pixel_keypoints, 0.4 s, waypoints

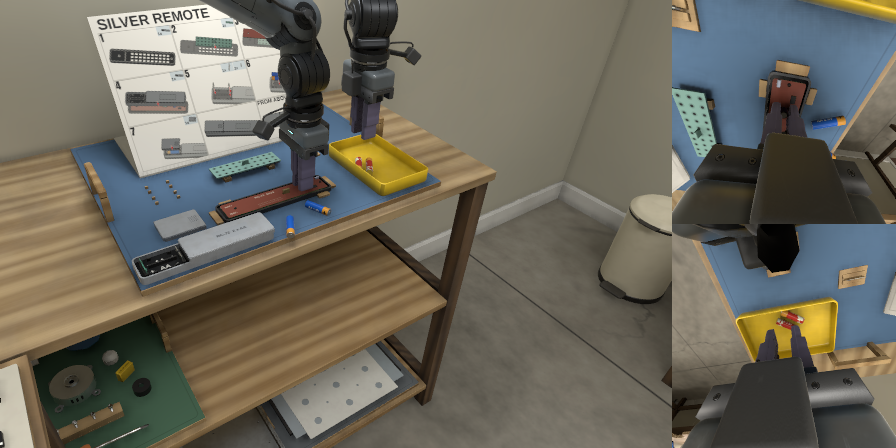R 53 -182 945, -4 80 60, -56 -51 65, 22. L -63 -82 934, -5 80 60, 55 52 -65, 11. Base. Camera 530, 4 -80 -60

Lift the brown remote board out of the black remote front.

R531264500 L467345498469437501463427497 B500500500
